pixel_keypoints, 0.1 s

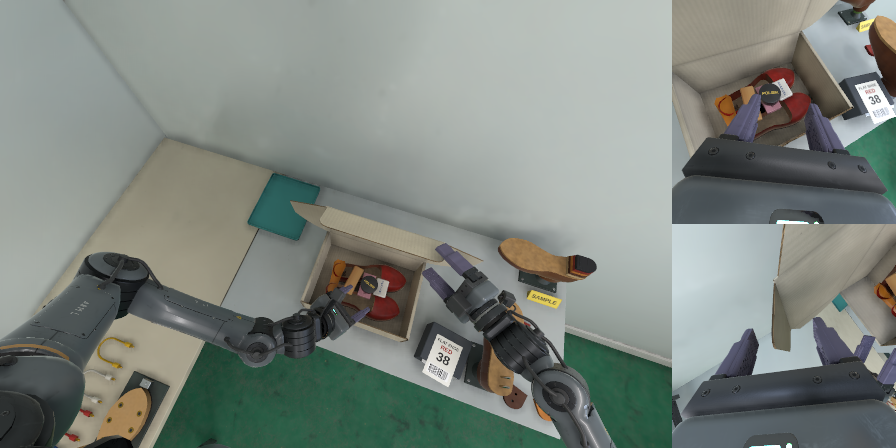R 218 84 646, -51 -65 56, -13 70 70, 74. L 50 200 779, 62 -15 77, 59 74 -33, 61. Base. Head 20 66. Camera 1791, 0 -41 -91

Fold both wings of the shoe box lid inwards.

R653631474614542481599583480 L489640500 B500500500
